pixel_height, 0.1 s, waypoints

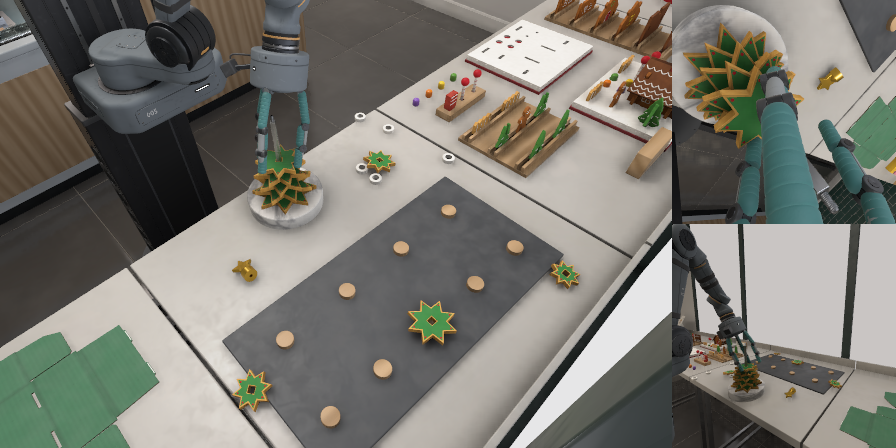R -139 590 654, -15 91 -39, 64 -22 -74, 75. Base. Camera 725, -3 77 64, 100 3 0

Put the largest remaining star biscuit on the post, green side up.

R273158135500500500495 B500499500
